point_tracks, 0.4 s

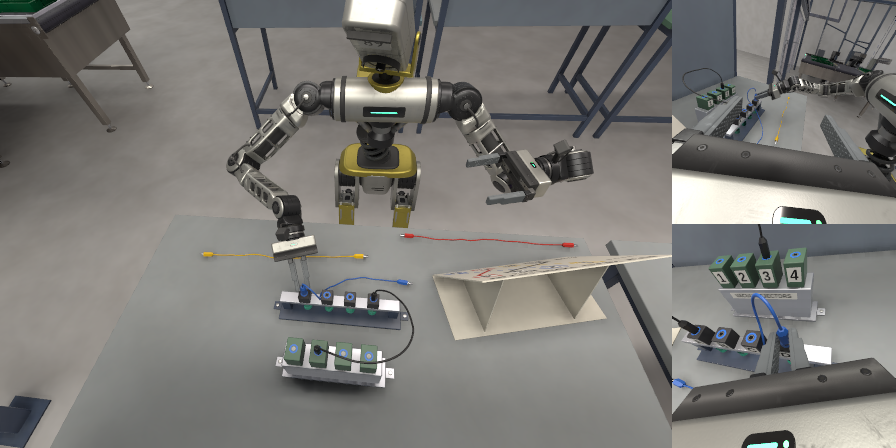R -86 158 778, 21 97 -9, -97 20 -12, 15. L 332 -99 689, -99 15 3, -10 -79 61, 110. Base. Camera 842, -5 -60 -80
0: (292.2, 238.7, 0.789)
1: (308.1, 282.9, 0.780)
2: (294.8, 285.9, 0.776)
10: (534.0, 171.2, 0.686)
11: (470.2, 160.5, 0.729)
12: (492.9, 200.5, 0.650)
base: (0.000, 0.000, 0.000)

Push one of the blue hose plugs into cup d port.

0: (293.1, 243.7, 0.805)
1: (306.2, 287.6, 0.797)
2: (298.7, 289.3, 0.795)
10: (533.9, 171.5, 0.686)
11: (470.0, 160.8, 0.729)
12: (492.7, 200.9, 0.650)
